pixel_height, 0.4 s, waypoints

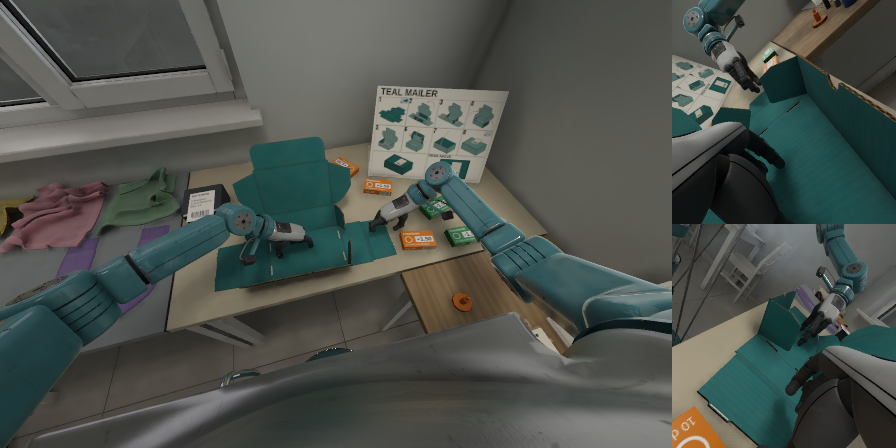R 150 589 383, -13 99 -3, -97 -14 -22, 39, tips 16 9 118, 15 82 115, 6 43 74. L -120 601 319, 1 100 1, -94 1 -35, 56, tips 16 2 124, 15 -93 126, 7 -45 63. Base. Head -13 56. Camera 617, 0 82 57, 100 0 0

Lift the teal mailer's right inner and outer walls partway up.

R380233005500500500495t499503493i500499495m500500499 L295252001499500501485t499490501i500509501m500500500 B500500500
